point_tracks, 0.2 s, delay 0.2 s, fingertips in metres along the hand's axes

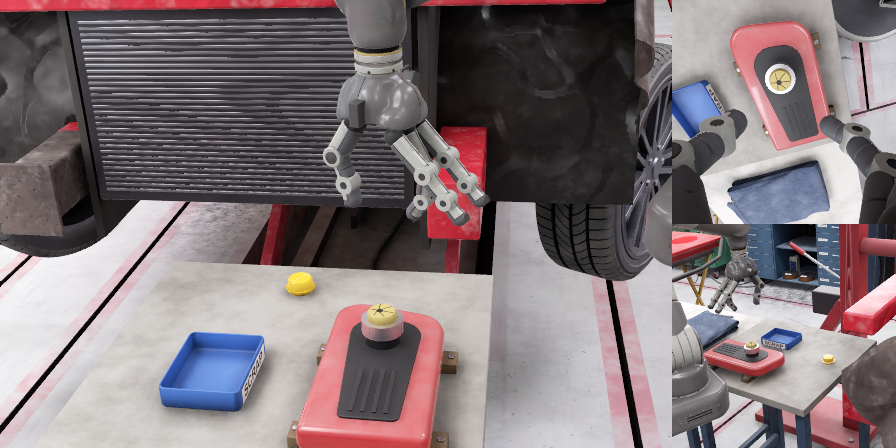R 63 -34 1180, 6 90 43, 84 19 -50, 70, tips 0 -48 176, 30 125 157, 0 46 178, -30 125 157. Camera 761, -5 -90 -43
0: (379.3, 111.5, 1.128)
1: (353.4, 191.9, 1.202)
2: (412.5, 203.5, 1.157)
3 thumb: (0.000, -0.048, 0.176)
4 index: (0.030, 0.125, 0.157)
5 middle: (0.000, 0.046, 0.178)
6 ring: (-0.030, 0.125, 0.157)

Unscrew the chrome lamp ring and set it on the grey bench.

0: (380.6, 140.0, 1.144)
1: (355.2, 217.7, 1.218)
2: (413.0, 230.0, 1.173)
5 middle: (0.000, 0.045, 0.179)
